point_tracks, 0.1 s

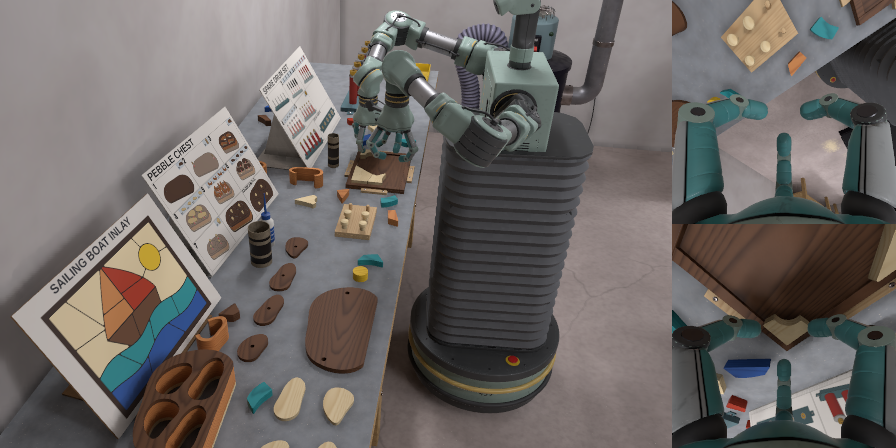R 103 -257 2076, 1 81 58, -100 6 -6, 56, tips 0 -36 137, 32 18 138, -31 18 138. L 149 -172 1634, 0 83 56, 29 -53 79, 40, tips 0 28 132, 24 -14 133, -24 -14 133. Base. Camera 981, 0 -83 -55
0: (367.0, 111.4, 2.006)
1: (378.0, 144.2, 2.079)
2: (354.9, 145.4, 2.074)
3: (0.000, -0.036, 0.137)
4: (0.032, 0.018, 0.138)
5: (-0.031, 0.018, 0.138)
10: (395.1, 113.4, 1.567)
11: (395.0, 151.3, 1.658)
12: (389.9, 161.6, 1.610)
13: (0.000, 0.028, 0.132)
14: (0.024, -0.014, 0.133)
15: (-0.024, -0.014, 0.133)
base: (0.000, 0.000, 0.000)

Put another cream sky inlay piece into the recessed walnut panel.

0: (368.9, 101.6, 2.029)
1: (379.8, 135.2, 2.097)
2: (356.5, 134.7, 2.102)
3: (0.000, -0.036, 0.138)
4: (0.032, 0.018, 0.139)
5: (-0.031, 0.019, 0.138)
10: (378.7, 120.9, 1.601)
11: (378.2, 157.5, 1.692)
12: (375.5, 168.2, 1.643)
13: (0.000, 0.027, 0.132)
15: (-0.025, -0.014, 0.133)
